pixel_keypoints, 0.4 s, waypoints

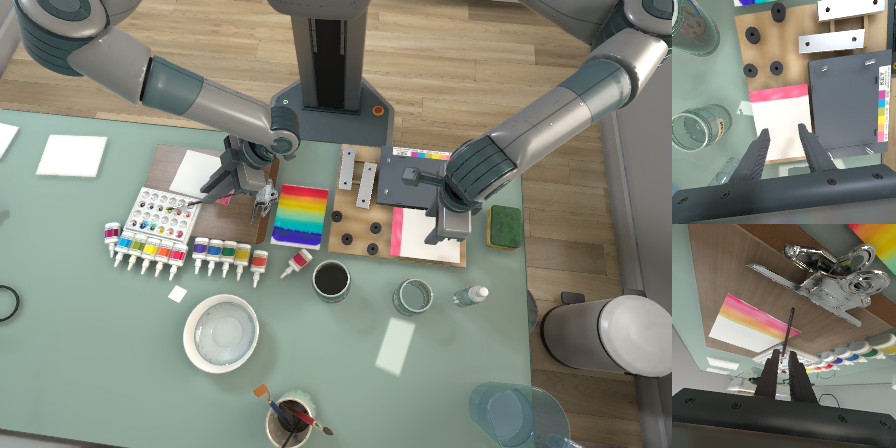R -292 -68 793, -73 42 54, 28 91 -31, 16. L 202 5 730, 1 32 95, 11 -94 31, 50. Base. Camera 770, -1 -32 -95

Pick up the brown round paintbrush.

R405422532375450529378471530 L611471499 B500500500
